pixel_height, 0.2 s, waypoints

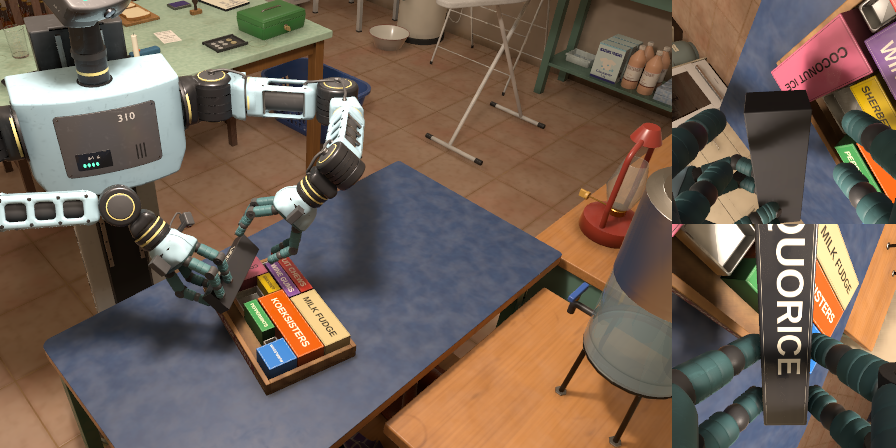R -178 780 786, 69 71 -14, 69 -70 -17, 20, tips 19 -17 131, 19 19 131, -19 19 131, -19 -18 130. L -110 759 900, -67 73 -10, 74 65 -16, 67, tips 19 41 131, 19 -42 131, -19 -41 131, -19 40 131. Base. Camera 913, 3 62 78, 100 -5 0

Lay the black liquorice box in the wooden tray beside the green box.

R217284129537540509485t500513495i500480492m500480492r500517493 L272230164497523441501t500501500i500499500m500499500r500503500 B500500500
